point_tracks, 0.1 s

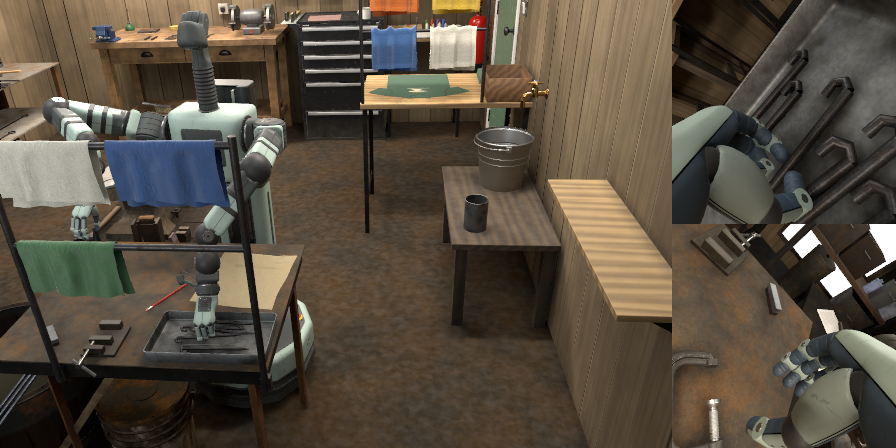R -750 26 1790, 5 88 48, -26 48 -84, 39, tips 12 13 104, 18 65 105, 3 65 105, -11 65 102. L -350 303 1573, 6 84 54, 3 -54 84, 5, tips 15 -27 90, 15 -52 91, 5 -36 62, -8 -34 55. Base. Camera 1724, -4 -88 -47
0: (80.7, 196.3, 1.732)
1: (96.6, 226.6, 1.815)
2: (84.8, 236.1, 1.765)
3: (0.012, 0.013, 0.104)
4: (0.018, 0.065, 0.105)
5: (0.003, 0.065, 0.105)
6: (-0.011, 0.065, 0.102)
10: (197.2, 301.2, 1.509)
11: (206.4, 332.1, 1.584)
12: (204.4, 338.5, 1.563)
13: (0.015, -0.027, 0.090)
14: (0.015, -0.052, 0.091)
15: (0.005, -0.036, 0.062)
16: (-0.008, -0.034, 0.055)
base: (0.000, 0.000, 0.000)

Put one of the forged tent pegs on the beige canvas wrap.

6: (-0.011, 0.066, 0.102)
10: (197.1, 301.8, 1.507)
11: (206.2, 333.1, 1.581)
12: (204.1, 339.8, 1.559)
13: (0.015, -0.026, 0.091)
15: (0.005, -0.037, 0.062)
16: (-0.008, -0.034, 0.054)
